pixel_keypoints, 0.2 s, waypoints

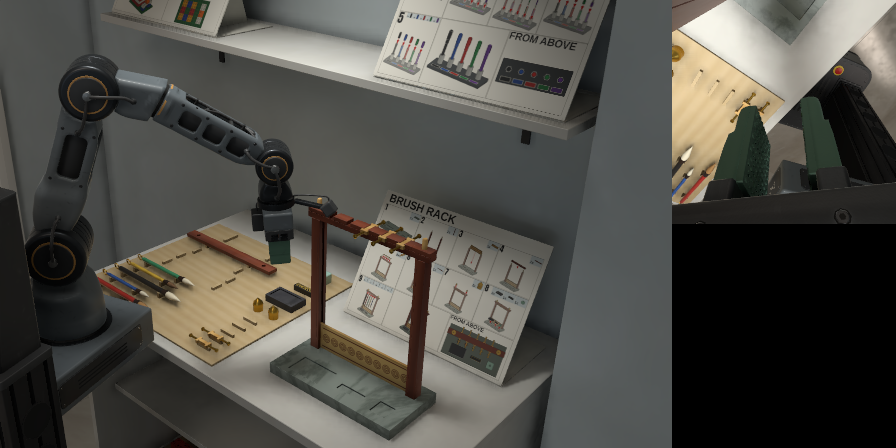R -109 57 1533, 3 91 42, 14 41 -90, 25. Base. Camera 986, 2 -90 -43

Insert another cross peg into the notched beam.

R425482518430555519428572520 B500500500
